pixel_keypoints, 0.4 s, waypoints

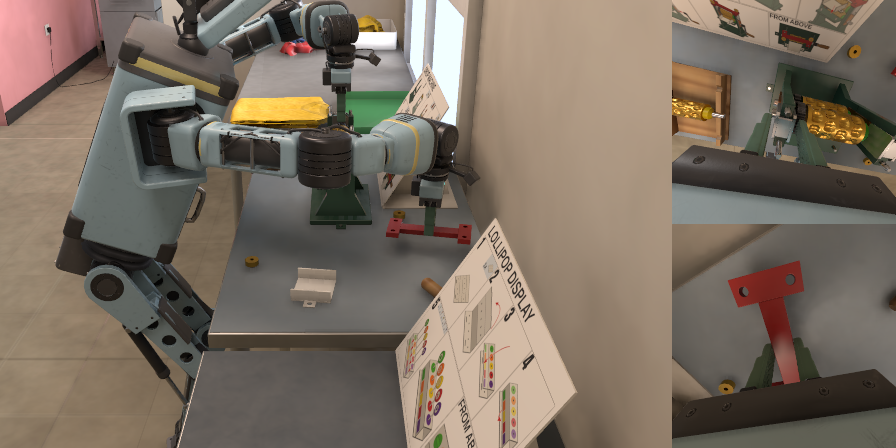R 208 6 1561, -1 89 45, -20 44 -87, 28. L 13 -275 1761, 1 89 45, 0 45 -89, 34. Base. Camera 762, 0 -89 -45

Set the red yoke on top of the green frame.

R579365509581436504572444512 L505240493505317493505307493 B500500500
